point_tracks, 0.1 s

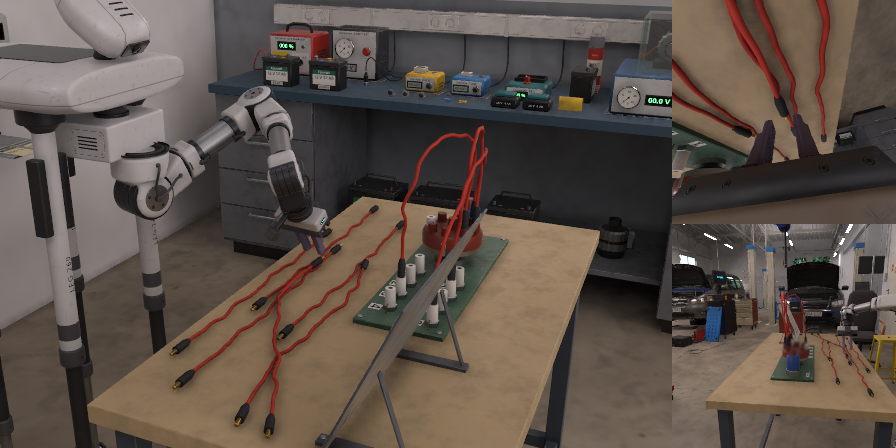R -52 52 1805, 24 65 72, -86 -20 46, 26. Base. Camera 1566, 0 -94 -35
0: (298.3, 211.0, 1.719)
1: (321.0, 247.6, 1.795)
2: (303.8, 243.3, 1.816)
base: (0.000, 0.000, 0.000)

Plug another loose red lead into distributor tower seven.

0: (298.4, 212.7, 1.720)
1: (321.3, 249.1, 1.796)
2: (304.0, 244.9, 1.818)
